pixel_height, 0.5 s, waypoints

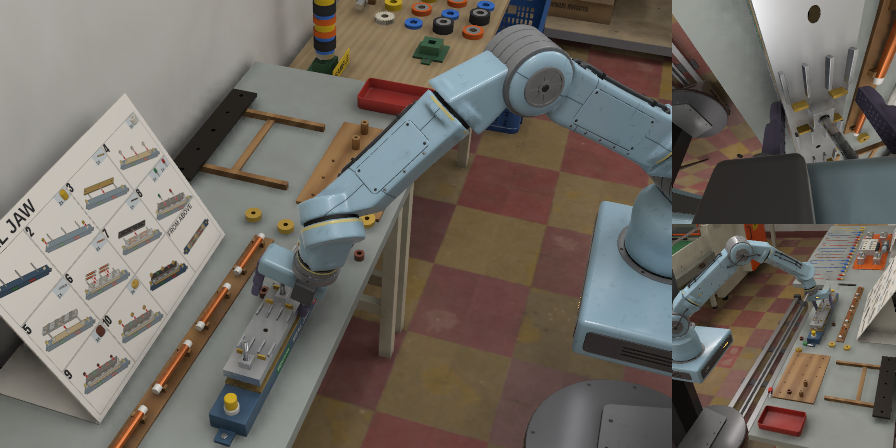R -56 949 893, -24 97 9, -91 -26 32, 68. Base. Camera 1003, 0 66 75, 100 0 0

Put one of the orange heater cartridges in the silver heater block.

R303301067500500500501 B500500500
